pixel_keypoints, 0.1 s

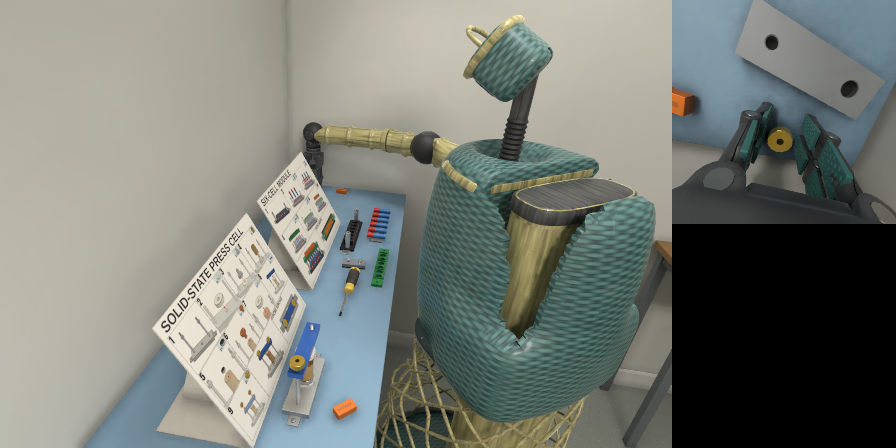R -102 -170 1837, -4 88 47, -96 -17 23, 40. Base. Camera 737, 3 -88 -47

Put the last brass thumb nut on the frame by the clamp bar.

R476402501483444500468440502 B500500500
